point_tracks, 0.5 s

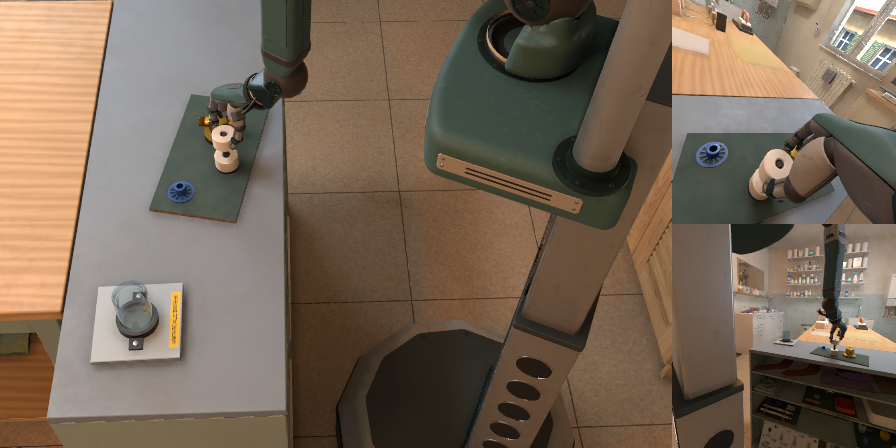R -213 -171 1630, -21 70 68, -64 -63 44, 26, tips 15 18 124, 15 72 125, 6 45 63. Base. Camera 2120, 2 -59 -81
0: (231.1, 81.6, 1.548)
1: (230.0, 139.9, 1.620)
2: (215.9, 126.0, 1.640)
3: (0.015, 0.018, 0.124)
4: (0.015, 0.072, 0.125)
5: (0.006, 0.045, 0.063)
base: (0.000, 0.000, 0.000)

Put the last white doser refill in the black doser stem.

0: (232.6, 94.7, 1.576)
1: (228.9, 149.1, 1.651)
2: (219.7, 139.9, 1.664)
3: (0.015, 0.031, 0.122)
4: (0.016, 0.059, 0.123)
5: (0.006, 0.044, 0.063)
